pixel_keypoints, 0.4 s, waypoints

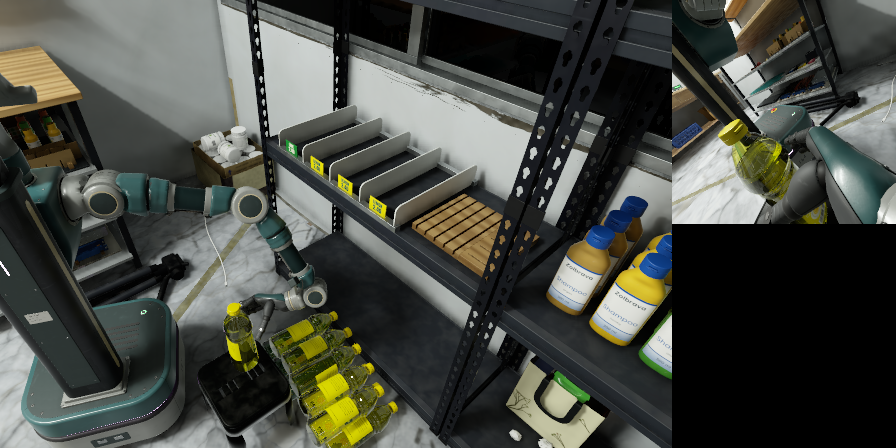R -261 291 1206, -61 74 -29, -75 -42 50, 96, tips 15 -12 123, 21 106 124, 4 106 125, -13 107 121, -28 104 102. Base. Camera 1360, 1 -77 -64

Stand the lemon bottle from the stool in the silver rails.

R434603498419666501396636496t500510501i500490501m500490500r500489500l500493504 B500500500
